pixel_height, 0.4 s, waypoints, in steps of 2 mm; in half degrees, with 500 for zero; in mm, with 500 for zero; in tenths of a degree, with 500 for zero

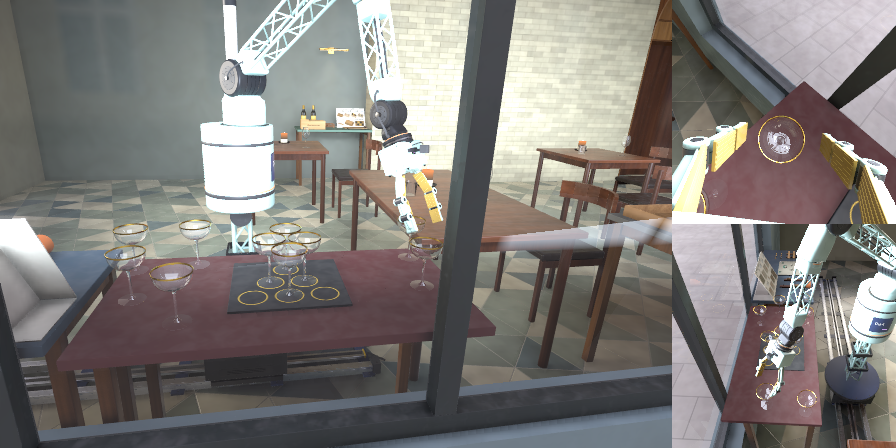R 272 374 1171, 34 89 -31, -67 -1 -74, 130. Base. Camera 1340, 1 31 95, 100 -3 0

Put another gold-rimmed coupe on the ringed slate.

R426243451500499499500 B500500500
